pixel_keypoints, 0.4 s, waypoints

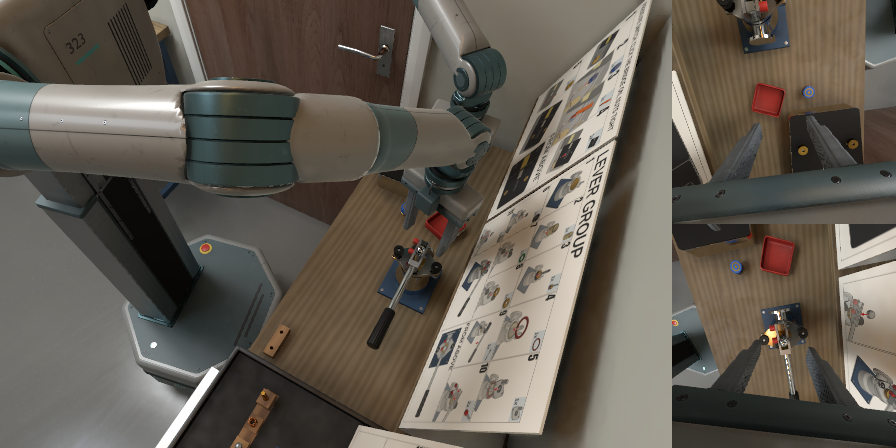R 171 22 833, -1 56 83, 68 61 -41, 70. L 246 -114 966, 0 56 83, -88 -39 27, 70. Base. Camera 903, 0 -56 -83

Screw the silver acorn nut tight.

done
